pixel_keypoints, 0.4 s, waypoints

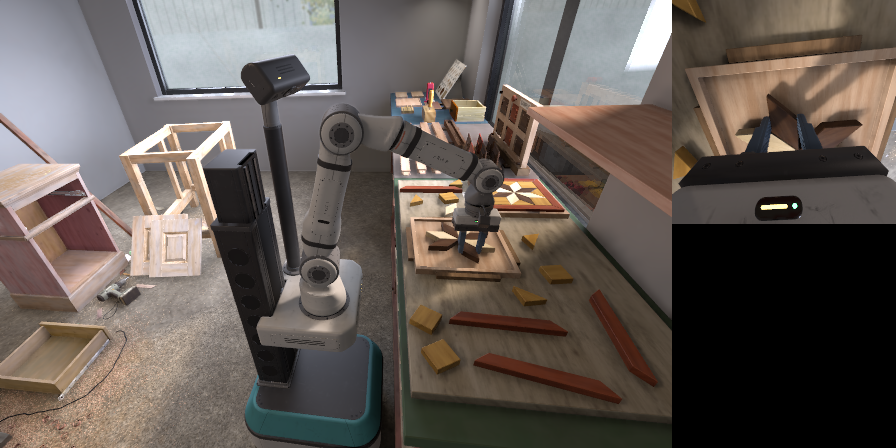R 380 69 916, 5 84 54, -99 -3 14, 37. Base. Camera 630, -5 -84 -54

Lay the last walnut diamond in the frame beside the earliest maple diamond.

R639481500645535499618534501
